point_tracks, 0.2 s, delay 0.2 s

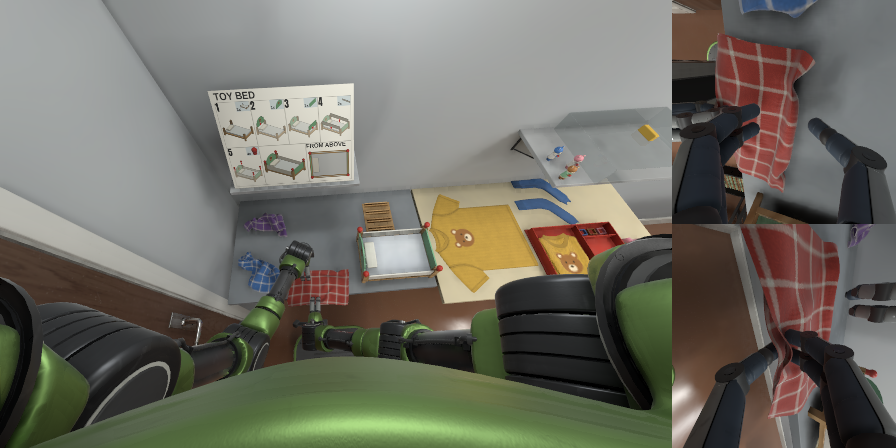R -84 331 1025, -5 -45 89, -4 -89 -45, 0, tips 0 -7 147, 12 9 148, -12 7 148. L -127 197 1035, 1 66 75, -6 -75 66, 53, tips 0 36 146, 12 -34 147, -12 -35 147. Base. Camera 1063, 0 -47 -88
0: (314.4, 324.2, 0.918)
1: (315.3, 302.6, 1.029)
2: (314.9, 299.1, 1.020)
3: (0.000, -0.007, 0.147)
4: (0.012, 0.009, 0.148)
5: (-0.012, 0.007, 0.148)
10: (302.2, 253.0, 0.946)
11: (305.5, 261.7, 1.060)
12: (305.2, 276.6, 1.011)
13: (0.000, 0.036, 0.146)
14: (0.012, -0.034, 0.147)
15: (-0.012, -0.035, 0.147)
base: (0.000, 0.000, 0.000)

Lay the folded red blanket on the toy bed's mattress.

0: (314.6, 324.2, 0.919)
1: (315.5, 302.6, 1.030)
2: (315.2, 299.1, 1.021)
3: (0.000, 0.012, 0.137)
4: (0.012, -0.009, 0.140)
5: (-0.012, -0.010, 0.140)
10: (311.5, 253.0, 0.949)
11: (313.8, 261.1, 1.064)
12: (313.9, 276.1, 1.016)
15: (-0.012, -0.035, 0.146)
